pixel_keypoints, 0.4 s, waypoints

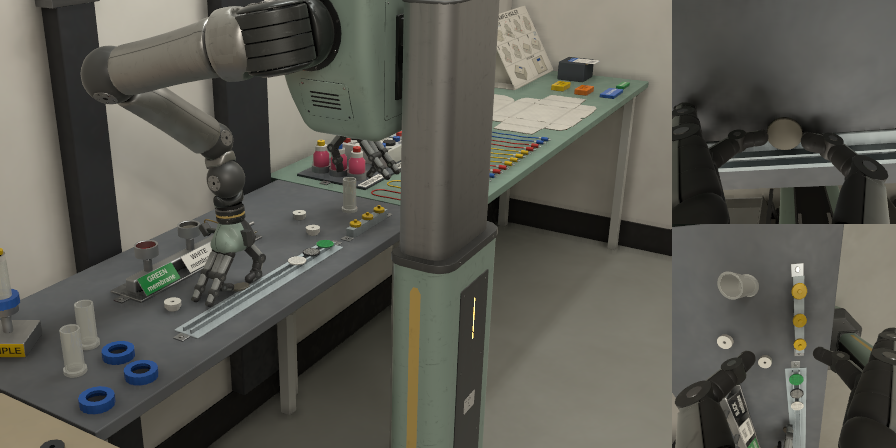R 45 -129 2084, 0 93 37, 84 20 -51, 65, tips 0 -42 141, 23 102 130, 0 41 142, -23 102 130. L -200 131 1813, 9 95 30, 69 -27 67, 33, tips 0 27 129, 23 -96 135, 0 -24 130, -23 -97 134. Base. Camera 806, -1 -93 -38

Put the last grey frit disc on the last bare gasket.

R518346500502414501534423499t500499500i500502498m500500500r500502498 L397509500410586497397595502t500494498i500508505m500508497r500508505 B500500500
